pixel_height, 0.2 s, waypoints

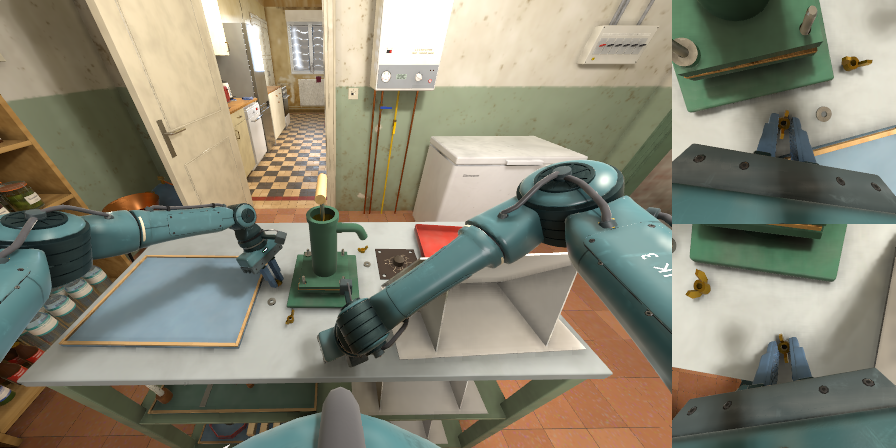R 14 505 240, -12 94 32, 93 -1 36, 16. L -170 504 417, 31 94 -16, -44 0 -90, 16. Base. Camera 522, 0 59 80, 100 0 0

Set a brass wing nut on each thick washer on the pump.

R341339032500500500493 L274275032500500500493 B500500500
